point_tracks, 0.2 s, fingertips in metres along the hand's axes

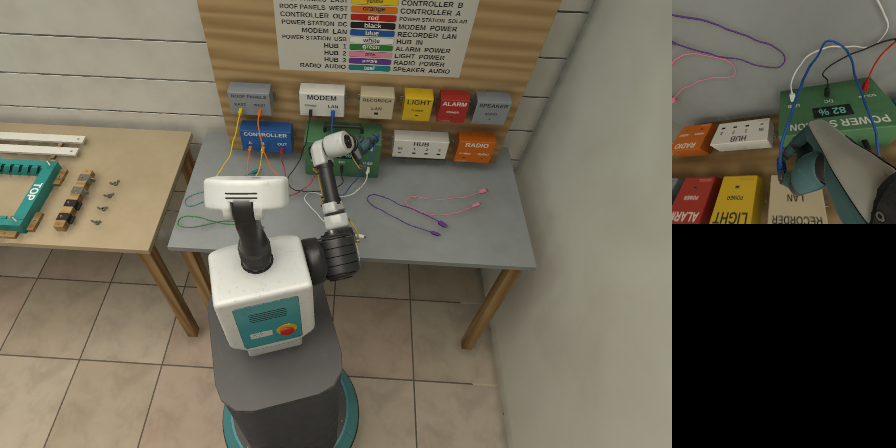R 138 -291 1581, 76 -50 42, -24 38 89, 0, tips 6 35 124, 16 54 125, 6 45 62, -10 43 56, -22 42 51. Base. Camera 2168, 1 -60 -80
0: (349.2, 154.1, 1.531)
1: (375.9, 137.4, 1.572)
2: (374.1, 140.5, 1.590)
3 thumb: (0.006, 0.035, 0.124)
4 index: (0.016, 0.054, 0.125)
5 middle: (0.006, 0.045, 0.062)
6 ring: (-0.010, 0.043, 0.056)
7 little: (-0.022, 0.042, 0.051)
base: (0.000, 0.000, 0.000)

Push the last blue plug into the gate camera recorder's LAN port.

0: (352.3, 146.2, 1.538)
1: (375.1, 127.2, 1.587)
2: (373.6, 131.0, 1.604)
3 thumb: (0.013, 0.053, 0.118)
4 index: (0.019, 0.037, 0.118)
5 middle: (0.006, 0.044, 0.063)
7 little: (-0.021, 0.042, 0.051)
